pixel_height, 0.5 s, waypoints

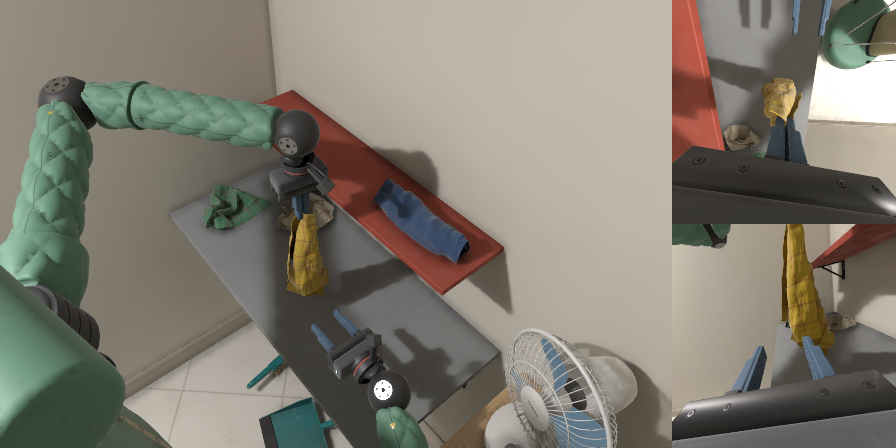R -19 991 641, -61 0 79, 79 0 61, 51. L -74 792 792, 0 100 0, -88 0 -47, 2. Base. Camera 1164, 0 72 69, 100 0 0

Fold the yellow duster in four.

R312314174506519503487 L301211372500500500498 B500500500
